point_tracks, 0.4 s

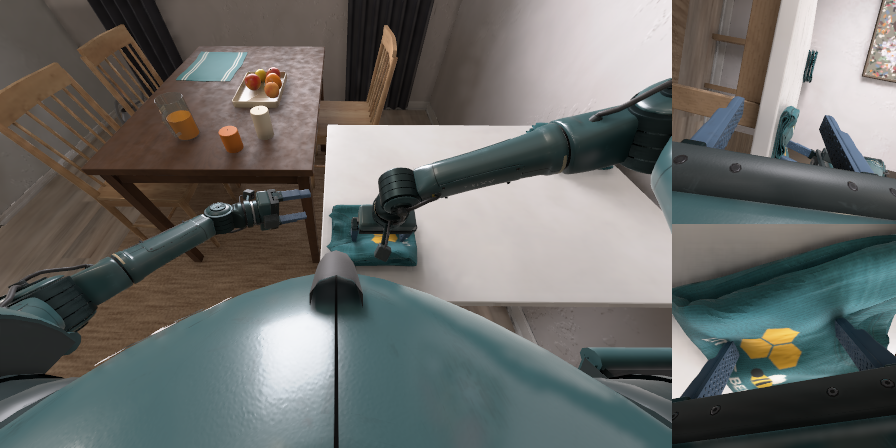R 104 31 572, 1 41 91, -100 0 1, 108. L -89 -51 638, 91 -18 37, 21 -57 -79, 85. Base. Head 0 54. Camera 1284, 0 -58 -81
0: (387.0, 213.9, 0.462)
1: (403.3, 235.5, 0.571)
2: (351.4, 235.4, 0.572)
10: (257.5, 211.6, 0.593)
11: (304.8, 191.6, 0.596)
12: (300.8, 215.9, 0.679)
base: (0.000, 0.000, 0.000)
head: (0.001, 0.948)

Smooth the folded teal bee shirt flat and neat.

0: (390.9, 229.7, 0.441)
1: (407.2, 249.1, 0.550)
2: (353.3, 248.9, 0.551)
10: (257.6, 211.6, 0.592)
11: (304.8, 191.6, 0.596)
12: (300.8, 215.9, 0.679)
